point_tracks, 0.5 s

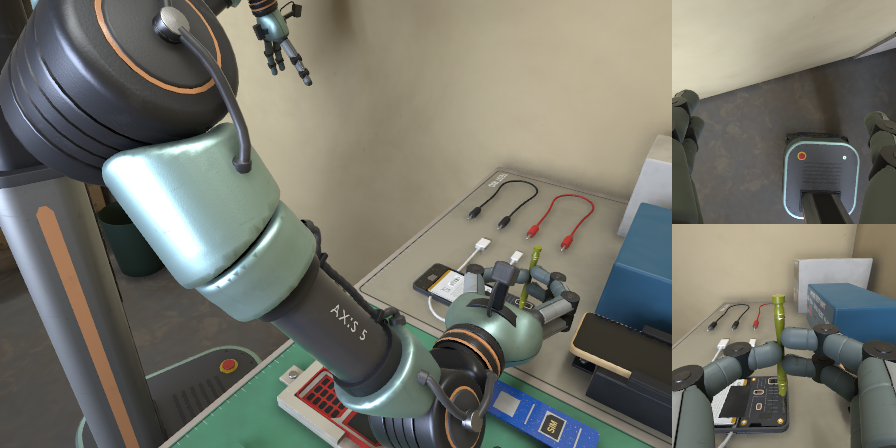R 225 59 510, 65 -39 65, 76 31 -57, 0, tips 0 -10 130, 12 6 131, -12 6 131. L -107 -361 1069, 31 69 65, 55 43 -72, 126, tips 0 75 145, 12 -74 147, -12 -74 147. Base. Camera 398, 0 -86 -51
0: (486.6, 332.3, 0.432)
1: (523.1, 271.5, 0.516)
2: (540.8, 278.1, 0.504)
3: (0.000, -0.010, 0.130)
4: (0.012, 0.006, 0.131)
5: (-0.012, 0.006, 0.131)
10: (270.2, 22.4, 0.991)
11: (305.6, 78.1, 1.017)
12: (276.5, 66.3, 1.121)
13: (0.000, 0.075, 0.145)
14: (0.012, -0.074, 0.147)
15: (-0.012, -0.074, 0.147)
base: (0.000, 0.000, 0.000)

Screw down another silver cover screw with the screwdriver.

0: (502.6, 340.4, 0.425)
1: (520.4, 273.2, 0.518)
2: (538.7, 278.7, 0.508)
3: (0.000, 0.006, 0.122)
4: (0.012, -0.012, 0.116)
5: (-0.012, -0.013, 0.112)
10: (270.4, 22.6, 0.991)
11: (305.7, 78.2, 1.017)
12: (276.6, 66.5, 1.122)
